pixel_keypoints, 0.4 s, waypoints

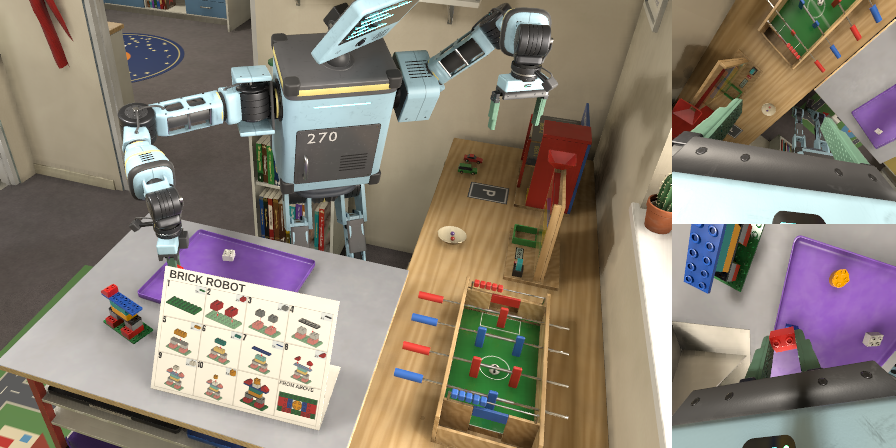R -423 118 1576, -2 80 59, -9 -59 80, 30. L 446 -256 1501, -3 81 59, -97 12 -21, 110. Base. Camera 1175, 3 -81 -59

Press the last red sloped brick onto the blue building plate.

R300532460305591469311584454 L686279500 B500500500
